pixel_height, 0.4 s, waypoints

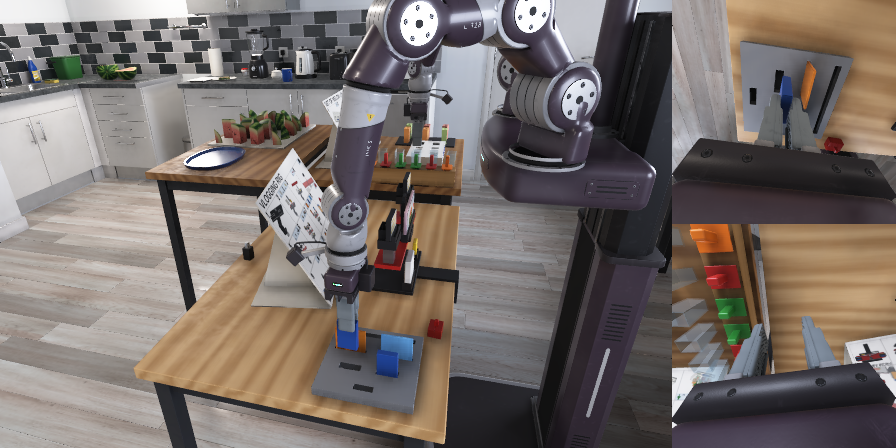R 250 365 1375, -1 100 0, -13 0 -99, 43. L 5 490 619, 1 100 0, 32 0 95, 11. Base. Camera 607, -2 43 90, 100 3 0

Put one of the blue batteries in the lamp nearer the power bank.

R416139241 L338258194501559499489 B500500500
